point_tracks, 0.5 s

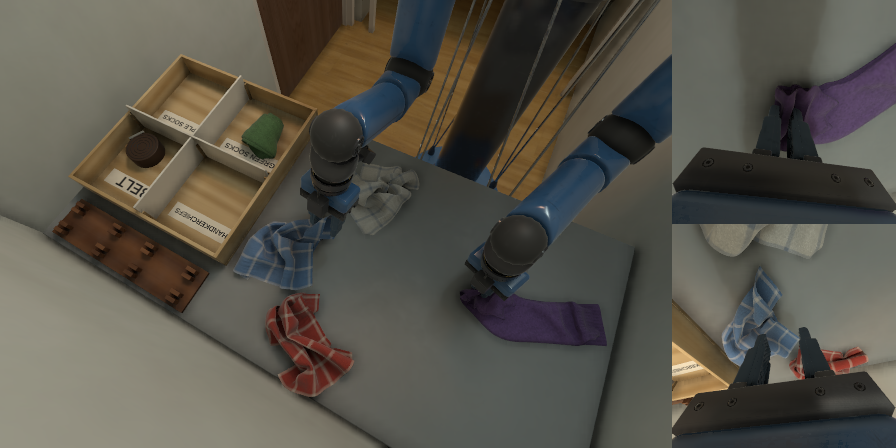R -20 -3 666, -9 55 83, 82 52 -25, 39. L 307 131 698, 15 48 87, 59 66 -46, 14. Base. Camera 731, -4 -37 -93
0: (329.8, 182.0, 0.567)
1: (313.2, 214.0, 0.673)
2: (337.1, 229.2, 0.659)
10: (498.2, 264.4, 0.594)
11: (489.0, 291.9, 0.690)
12: (475.9, 279.6, 0.706)
base: (0.000, 0.000, 0.000)

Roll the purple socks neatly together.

0: (329.8, 182.1, 0.567)
1: (313.2, 214.1, 0.673)
2: (337.2, 229.2, 0.659)
10: (501.9, 267.9, 0.592)
11: (490.7, 293.7, 0.690)
12: (480.2, 283.8, 0.702)
